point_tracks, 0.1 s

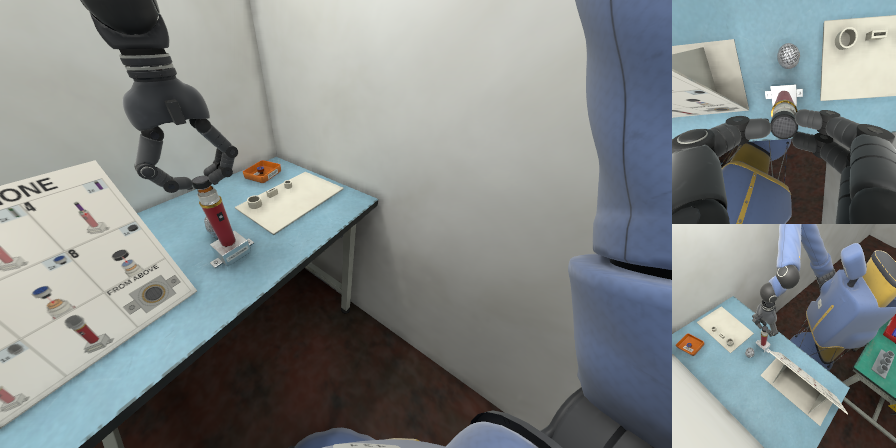R -267 -82 447, 0 76 65, 73 -44 52, 26, tips 0 -27 159, 15 22 160, -15 21 160. Base. Camera 1194, 0 -76 -65
0: (172.5, 117.7, 0.369)
1: (188.6, 185.9, 0.435)
2: (212.8, 177.8, 0.459)
3: (0.000, -0.027, 0.159)
4: (0.015, 0.022, 0.160)
5: (-0.015, 0.021, 0.160)
base: (0.000, 0.000, 0.000)

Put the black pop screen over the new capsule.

0: (172.6, 116.7, 0.368)
1: (186.7, 185.9, 0.432)
2: (214.8, 176.5, 0.460)
3: (0.000, -0.031, 0.159)
4: (0.015, 0.027, 0.160)
5: (-0.015, 0.026, 0.160)
